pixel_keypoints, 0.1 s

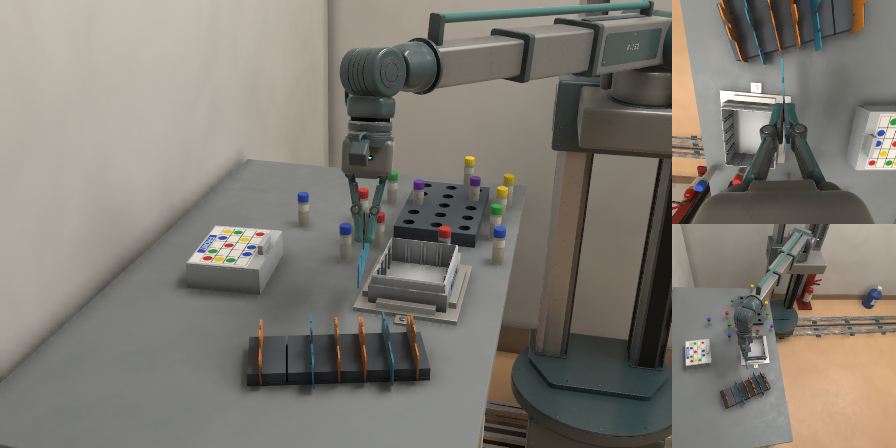R 42 12 1183, -4 99 16, -99 -7 13, 1. Base. Camera 635, 0 -91 -41

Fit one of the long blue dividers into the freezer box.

R565371549564489549553488549
